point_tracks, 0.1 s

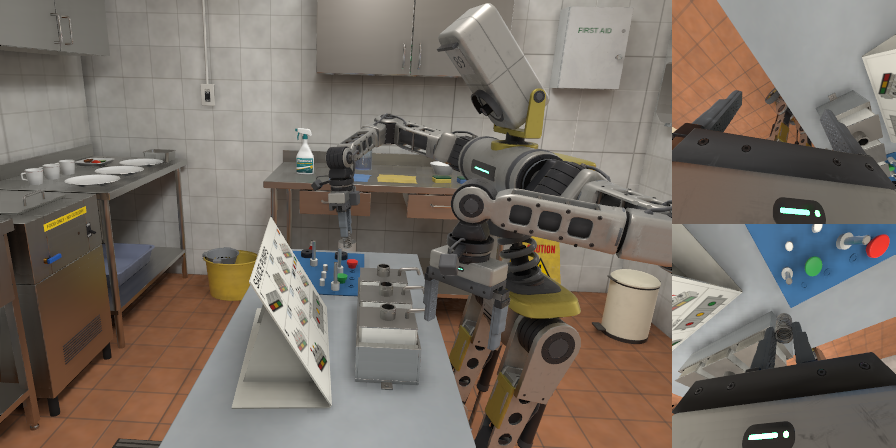R 29 20 1361, 9 96 25, 32 -26 91, 23. L 202 165 775, -3 96 28, -67 -23 70, 110. Base. Camera 607, 2 -96 -29
0: (341.2, 188.7, 1.331)
1: (342.7, 232.3, 1.341)
2: (347.3, 228.1, 1.380)
10: (467.4, 255.5, 0.741)
11: (427.0, 310.7, 0.821)
12: (495.9, 341.2, 0.730)
base: (0.000, 0.000, 0.000)

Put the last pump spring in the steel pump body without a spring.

0: (352.4, 189.2, 1.281)
1: (356.0, 234.2, 1.291)
2: (359.8, 230.4, 1.325)
10: (467.5, 255.1, 0.741)
11: (427.0, 310.3, 0.821)
12: (495.9, 340.8, 0.730)
